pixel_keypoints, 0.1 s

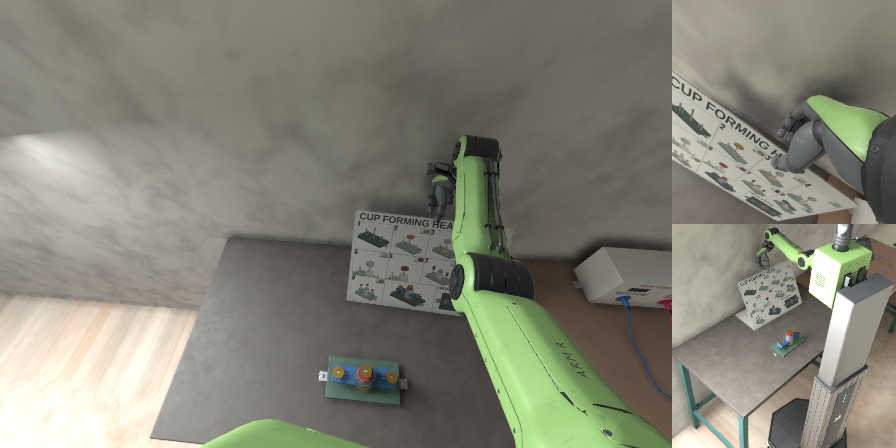R 265 -28 766, -3 85 52, 7 -52 85, 30, tips 15 25 125, 24 69 125, 6 69 125, -10 40 66. Base. Camera 868, 0 -62 -78

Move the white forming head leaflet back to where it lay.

R610411492602485488596469497t500500500i500499500r500500499 B500500500
